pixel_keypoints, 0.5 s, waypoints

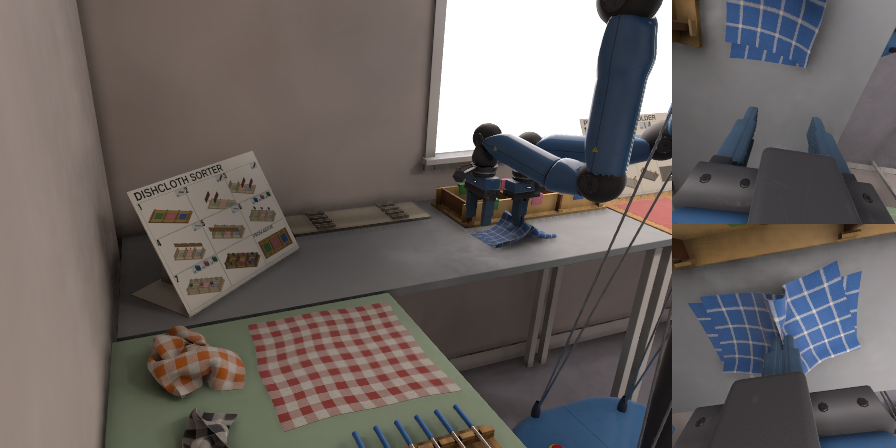R 538 -14 1548, -1 93 38, 93 -13 34, 2. L 395 -19 1453, 0 93 38, 34 36 -87, 61. Base. Camera 629, 0 -93 -38

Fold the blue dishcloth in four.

R684434500677492501681491499 L645426500649496500632481500 B500500500
